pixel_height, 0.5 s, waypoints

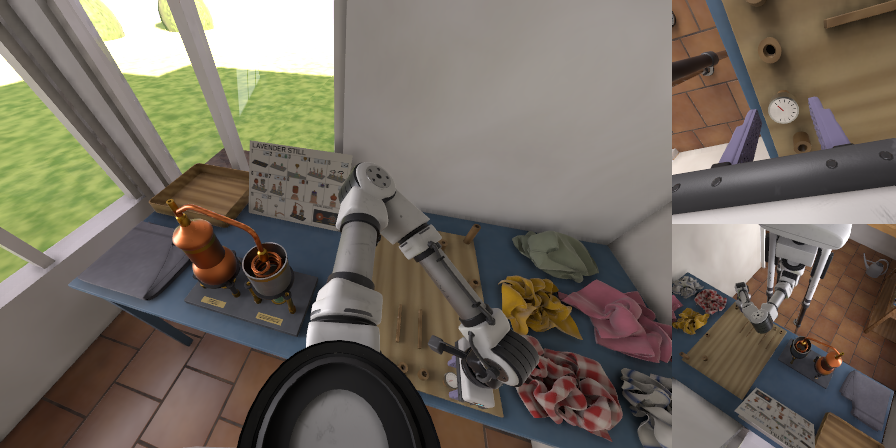R 280 640 92, 0 100 0, 27 0 96, 54. Base. Camera 701, 0 74 68, 100 0 0

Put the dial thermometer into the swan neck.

R451379047500500501460 B500500500
